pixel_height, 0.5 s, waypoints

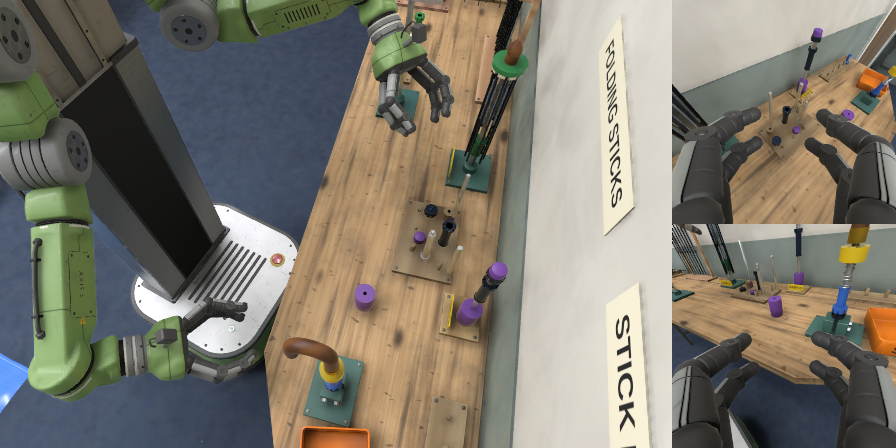R -170 748 218, 90 35 28, 27 7 -96, 63, tips 18 -42 147, 18 37 147, -18 37 147, -18 -37 147. L 142 606 559, 41 54 -73, -85 -8 -53, 58, tips 18 42 147, 18 -33 147, -18 -33 147, -18 33 147. Base. Camera 832, -2 87 50, 100 2 0

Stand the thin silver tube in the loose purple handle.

R301296087496507493488t500508500i500496500m500496500r500504500 L463155209503487492466t500481497i500522495m500522495r500478495 B500500500
